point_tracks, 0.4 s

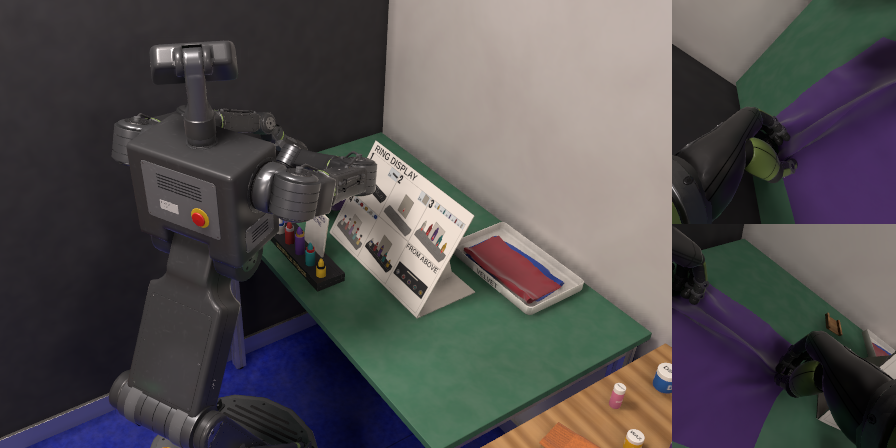R -52 -73 2307, -5 76 65, 86 -30 41, 0, tips 16 40 124, 21 54 124, 5 49 121, -12 55 122, -27 57 109. L -127 -165 2478, -2 80 60, -89 25 -37, 30, tips 15 -24 125, 21 -69 125, 4 -70 125, -13 -70 122, -27 -72 109. Base. Camera 1347, 1 -81 -59
0: (318.9, 166.0, 2.229)
1: (314.6, 199.4, 2.303)
2: (320.5, 197.5, 2.311)
3: (0.016, 0.040, 0.124)
4: (0.021, 0.054, 0.124)
5: (0.005, 0.049, 0.121)
6: (-0.012, 0.055, 0.122)
7: (-0.027, 0.057, 0.109)
10: (295.0, 139.0, 2.406)
11: (288.1, 173.3, 2.468)
12: (302.4, 169.7, 2.487)
13: (0.015, -0.024, 0.125)
14: (0.021, -0.069, 0.125)
15: (0.004, -0.070, 0.125)
16: (-0.013, -0.070, 0.122)
17: (-0.027, -0.072, 0.109)
base: (0.000, 0.000, 0.000)

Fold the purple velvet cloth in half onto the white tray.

0: (319.0, 166.0, 2.229)
1: (314.7, 199.4, 2.303)
2: (320.6, 197.5, 2.311)
3: (0.017, 0.045, 0.122)
4: (0.020, 0.047, 0.121)
5: (0.004, 0.048, 0.120)
10: (294.4, 139.8, 2.406)
11: (289.2, 173.5, 2.471)
12: (299.8, 170.9, 2.484)
13: (0.015, -0.031, 0.125)
14: (0.021, -0.062, 0.126)
15: (0.004, -0.063, 0.126)
16: (-0.013, -0.062, 0.122)
17: (-0.027, -0.065, 0.109)
